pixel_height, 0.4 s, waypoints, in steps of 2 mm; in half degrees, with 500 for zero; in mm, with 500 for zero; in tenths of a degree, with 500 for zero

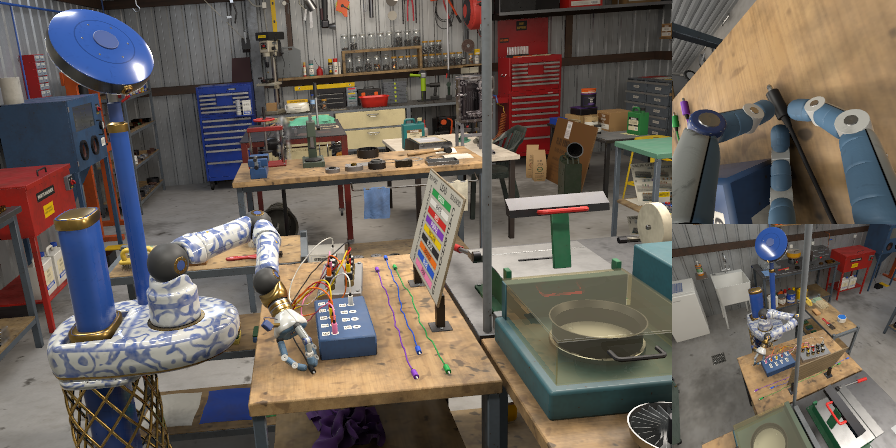R -123 770 1432, 42 68 -61, -39 74 55, 16, tips 0 -18 147, 14 4 146, -15 4 146. Base. Camera 1685, -2 27 96, 100 7 0

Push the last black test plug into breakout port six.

R308364456500500500484t500500500i483497491m515499494
